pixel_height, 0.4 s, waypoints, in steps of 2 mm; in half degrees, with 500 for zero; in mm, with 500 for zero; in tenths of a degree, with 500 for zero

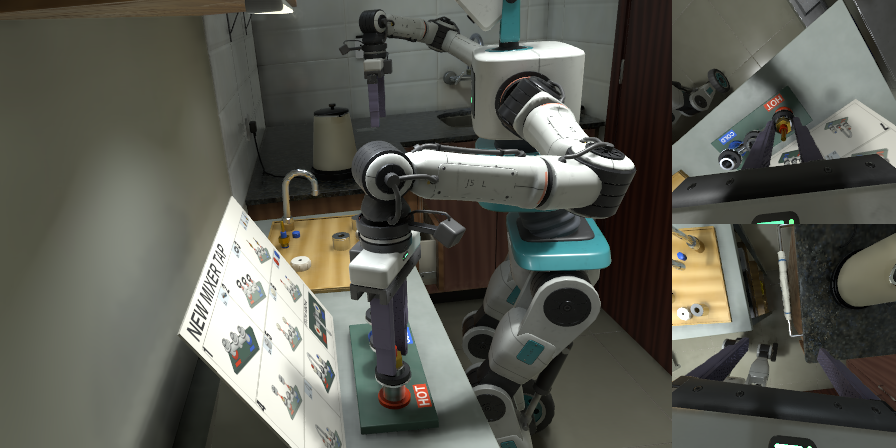R 97 297 1526, 0 100 0, 20 0 98, 128. L 39 436 596, 0 100 0, -44 0 -90, 35. Base. Camera 1367, -3 37 93, 100 9 0

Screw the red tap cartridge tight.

R377117535 L392354465500500500486 B500500500
